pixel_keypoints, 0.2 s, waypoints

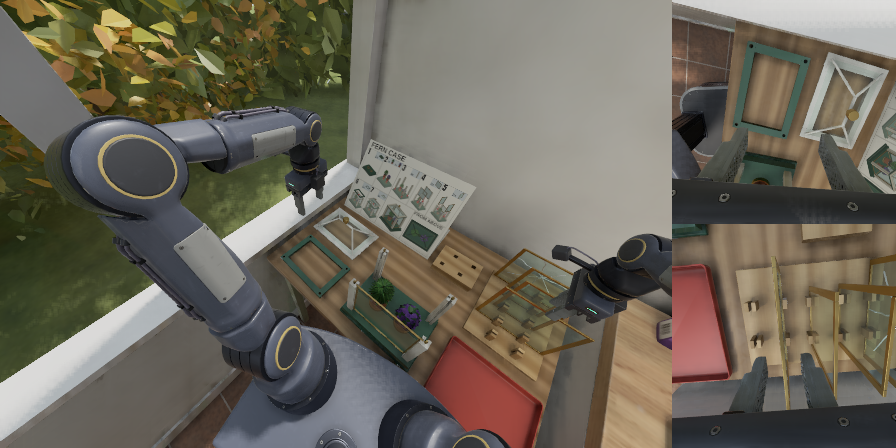R 521 200 531, -1 64 77, 68 -56 47, 32. L -72 -61 639, 0 63 77, 58 -63 51, 68. Base. Camera 740, 0 -64 -77

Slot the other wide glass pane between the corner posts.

R761593505712638505718614504 L469415500 B500500500
